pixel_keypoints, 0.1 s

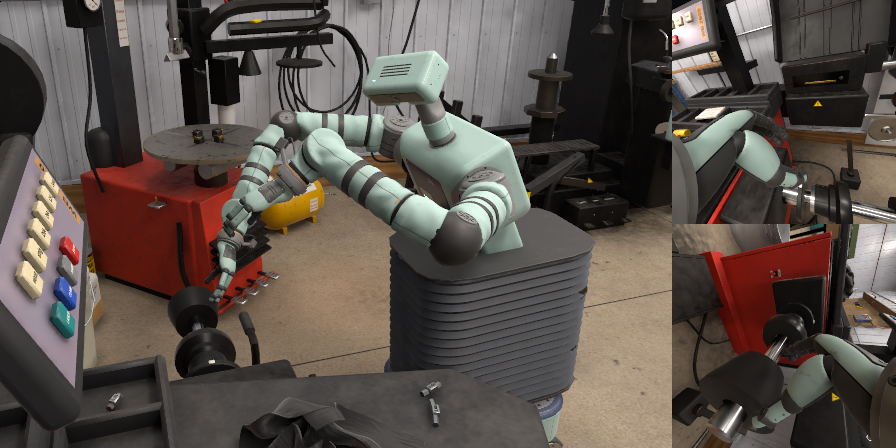R -301 159 1506, -58 81 11, 35 37 -86, 81, tips 13 -10 103, 18 89 104, 4 89 106. L -178 1 1166, -50 64 59, 57 -27 78, 46, tips 13 -10 105, 18 -68 105, 4 -68 106. Camera 1403, 1 -91 -41

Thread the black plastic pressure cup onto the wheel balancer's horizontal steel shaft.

R412513495381561495389587494t499499500i499500500m500501500 L432434500417491502391507498t500500500i500500500m500500500
